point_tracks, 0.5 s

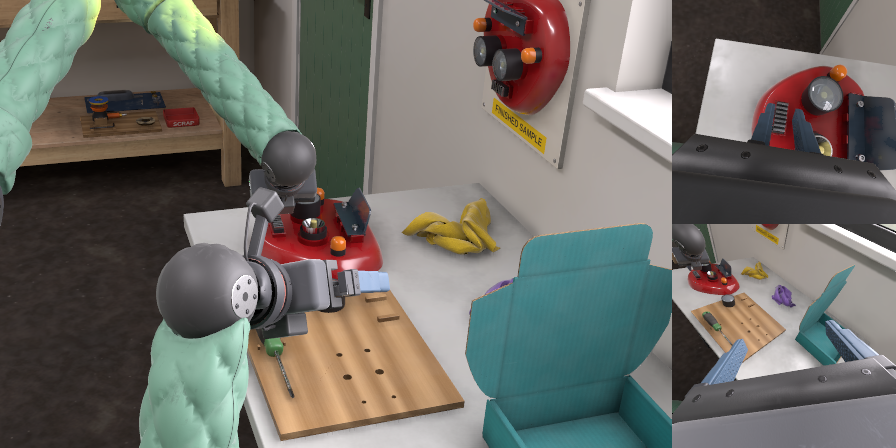R -6 71 968, 52 5 86, 85 -17 -50, 110. L -105 -31 1629, -14 35 93, 98 -5 17, 26. Camera 1608, 4 -88 -47
0: (265.0, 290.6, 0.865)
1: (280.5, 296.9, 1.000)
2: (382.7, 280.5, 0.935)
10: (282.9, 179.6, 1.518)
11: (289.7, 205.1, 1.633)
12: (264.4, 206.3, 1.625)

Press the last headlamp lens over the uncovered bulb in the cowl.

0: (265.4, 291.1, 0.865)
1: (280.8, 297.2, 1.000)
2: (383.0, 281.0, 0.935)
10: (278.2, 181.6, 1.475)
11: (313.8, 211.7, 1.581)
12: (262.2, 205.7, 1.593)
